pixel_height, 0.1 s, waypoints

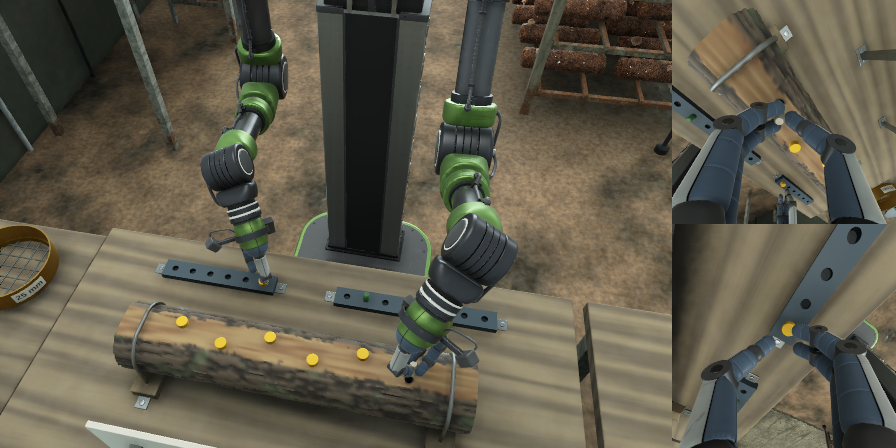R -171 880 588, 3 100 -7, -43 8 90, 18, tips 0 -18 146, 12 17 147, -12 17 147. L 103 763 330, -8 99 -11, -78 -13 -61, 1, tips 0 9 146, 12 -8 147, -12 -10 147. Base. Camera 945, -1 78 63, 100 2 0

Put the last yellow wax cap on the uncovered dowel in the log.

R260271057508502504501i500500500m500499500 L408370176505501500499t500498499i500501500m500501499 B500500500
